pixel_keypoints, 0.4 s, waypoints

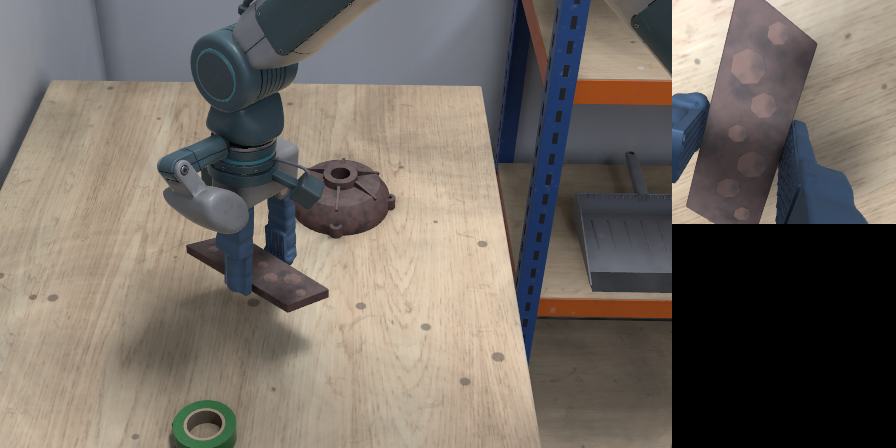R -99 56 1091, -6 83 56, -64 40 -66, 49. Camera 1705, 0 -78 -62

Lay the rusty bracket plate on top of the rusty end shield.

R476304605487427595454456605
